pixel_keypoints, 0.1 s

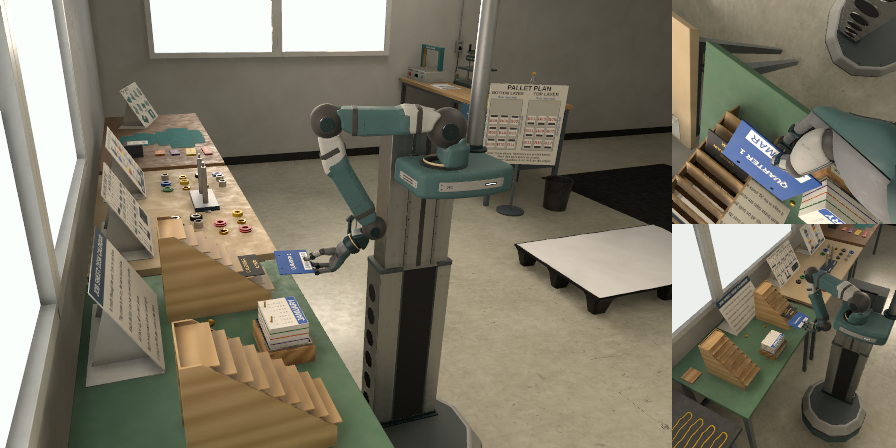R -89 116 1753, -99 6 -9, 1 87 49, 0, tips 15 41 123, 21 54 124, 4 53 124. Base. Camera 1750, 2 -92 -38

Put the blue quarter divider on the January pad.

R508550499471548498471559501t502517493i500491496m500495498 B556500500
